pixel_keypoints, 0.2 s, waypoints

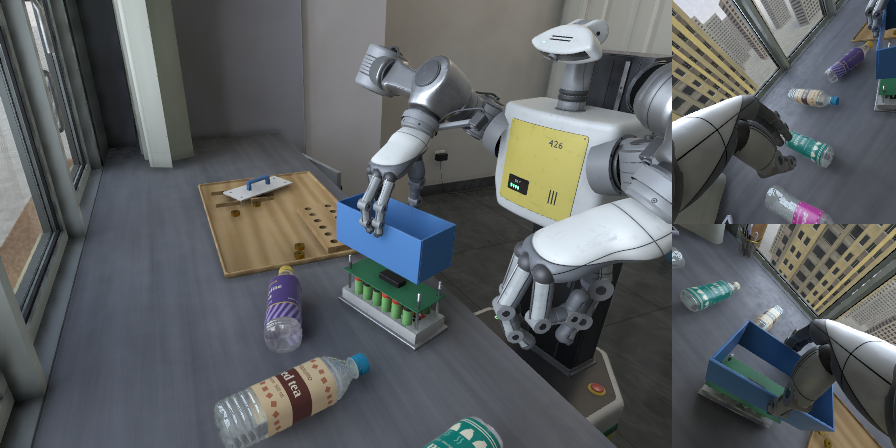R 101 -10 766, 0 90 44, -76 28 -58, 82, tips 11 3 134, 26 101 136, 7 101 136, -11 46 60. L 208 105 450, 0 90 44, 100 1 -2, 24, tips 15 -31 134, 26 -70 135, 7 -71 136, -11 -43 71. Base. Camera 521, 0 -90 -43

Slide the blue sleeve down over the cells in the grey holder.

R564403503577495496542516507t501522500i499489501m500491500r500499502 L733491502729653502681652502t500500500i500500500m500500500r500500500 B500500500
